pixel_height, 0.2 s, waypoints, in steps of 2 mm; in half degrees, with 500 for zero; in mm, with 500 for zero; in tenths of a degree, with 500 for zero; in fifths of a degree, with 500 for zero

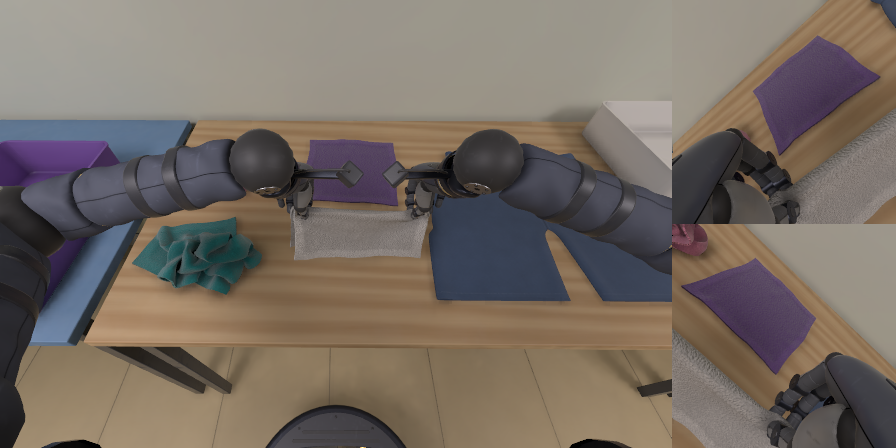R 151 426 364, 0 100 -4, -10 5 99, 0, tips 18 44 122, 22 59 126, 3 57 125, -13 52 122, -27 54 109. L -60 424 363, 0 100 -4, -9 -4 -99, 1, tips 16 -43 122, 20 -58 125, 4 -58 125, -13 -52 122, -28 -53 109. Base. Head 0 52. Camera 1393, 0 78 62, 100 0 0

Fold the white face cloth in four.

R414222478494500500500t501522489i498482493m501492497r500500500l500500500 L302222479495500500499t503477489i500517493m500508496r500500500l500500500 B500500500 E500500
